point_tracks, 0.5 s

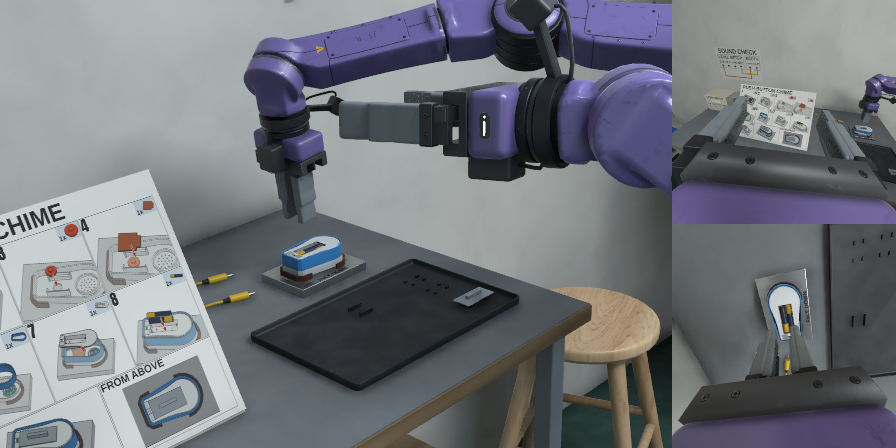R -52 -20 1597, 12 89 45, 70 24 -67, 19. L 42 -89 908, -85 -9 53, 53 -18 83, 94. Base. Camera 684, -4 -93 -37
0: (286.2, 131.4, 1.543)
1: (289.0, 205.9, 1.610)
2: (307.7, 212.2, 1.584)
10: (525.7, 119.0, 0.845)
11: (420.4, 106.6, 0.955)
12: (350.7, 120.0, 0.861)
base: (0.000, 0.000, 0.000)

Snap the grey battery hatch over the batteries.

0: (316.9, 127.7, 1.513)
1: (311.2, 202.9, 1.581)
2: (338.1, 204.1, 1.572)
10: (526.7, 118.9, 0.845)
11: (421.1, 106.4, 0.955)
12: (351.5, 119.8, 0.861)
